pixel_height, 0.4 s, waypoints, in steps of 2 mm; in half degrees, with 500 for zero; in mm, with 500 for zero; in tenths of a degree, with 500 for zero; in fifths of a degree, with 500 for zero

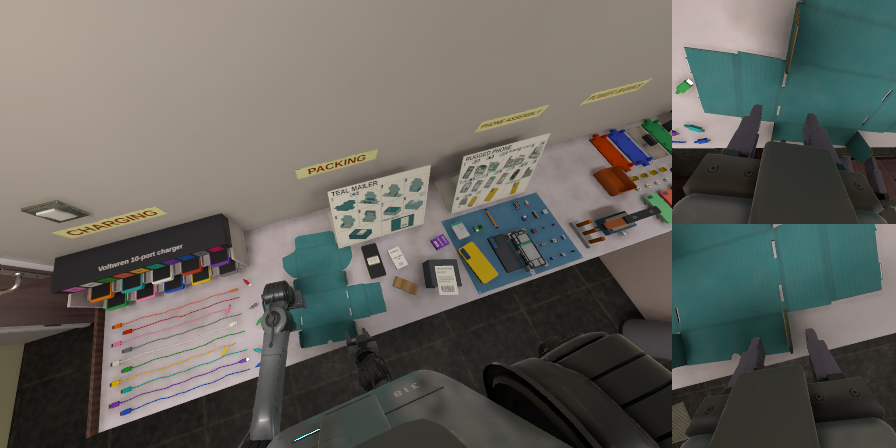R 75 937 -82, -15 89 43, 98 7 18, 56. L -153 905 17, 11 98 -15, 98 -8 17, 56. Base. Head -20 69. Camera 1847, 0 93 36, 100 0 0

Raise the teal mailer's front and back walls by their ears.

R357337453542504507500 L291280468484501499500 B500500500
